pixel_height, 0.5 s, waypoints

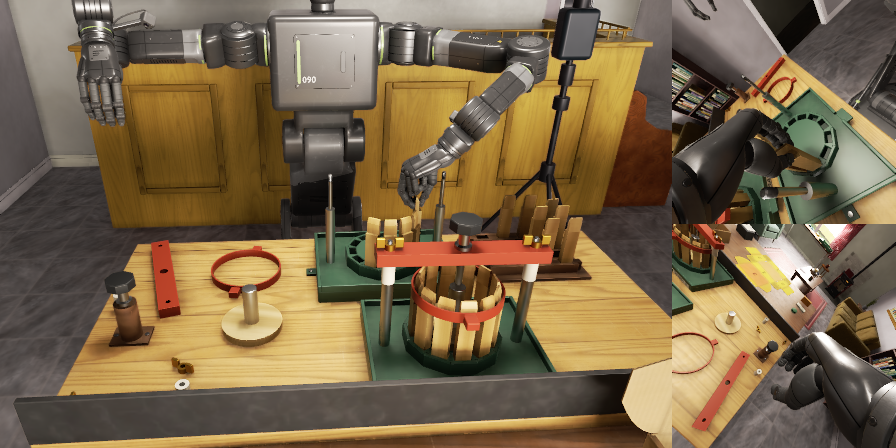R -437 298 1032, 0 100 0, 32 0 -95, 30, tips 15 24 124, 21 69 125, 4 69 125, -12 70 122, -28 72 109. L 181 499 1065, -2 100 -1, 100 2 0, 4, tips 15 -37 124, 23 -55 126, 6 -55 126, -10 -43 56, -22 -42 51. Base. Camera 674, 0 46 89, 100 0 0

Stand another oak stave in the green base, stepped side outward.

R117115376500500500501t500500500i500499500l500500500 L415203167500500500496t501485495i498507497m500508496r500500500l500500501 B500500500
